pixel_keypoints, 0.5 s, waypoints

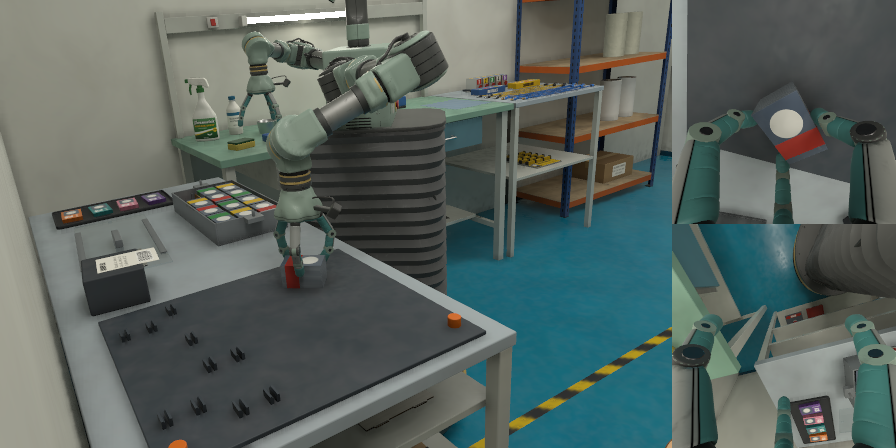R -243 -353 1850, 7 94 34, -26 34 -90, 142, tips 0 -82 147, 71 41 147, -71 41 147. L -63 71 1071, 8 94 34, -14 35 -93, 65, tips 0 42 147, 33 -21 147, -34 -21 147. Base. Camera 478, -8 -94 -34

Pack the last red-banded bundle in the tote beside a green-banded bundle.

R424290500437338500419350500 L461467500464563508470542493t500490497i494509497m506509497 B500500500
